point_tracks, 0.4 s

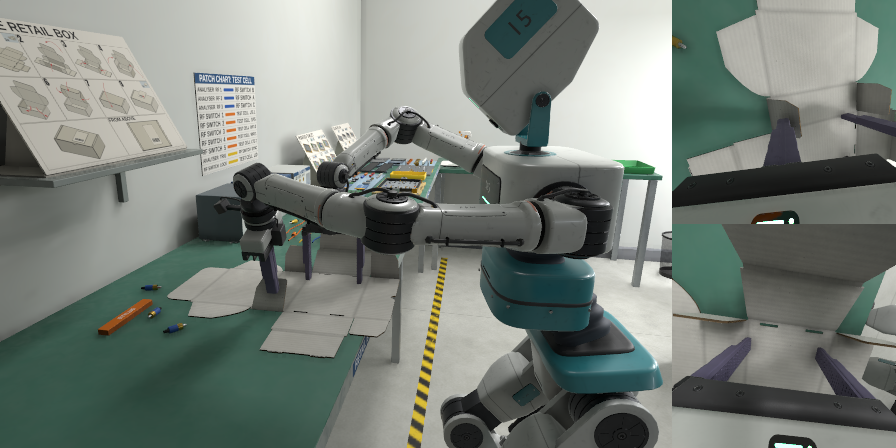R -6 132 1209, 1 96 26, 98 5 -21, 120. L -139 138 1050, 7 84 54, 19 -54 82, 0. Base. Camera 461, -1 -96 -26
0: (332.3, 229.6, 1.177)
1: (306.1, 273.2, 1.223)
2: (360.2, 277.2, 1.194)
10: (263.3, 240.8, 0.986)
11: (272.8, 282.7, 1.058)
12: (270.1, 288.6, 1.042)
base: (0.000, 0.000, 0.000)

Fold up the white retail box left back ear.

0: (332.5, 232.8, 1.179)
1: (306.3, 276.3, 1.226)
2: (360.5, 280.2, 1.196)
10: (267.0, 253.0, 1.012)
11: (276.2, 292.6, 1.086)
12: (273.6, 298.7, 1.070)
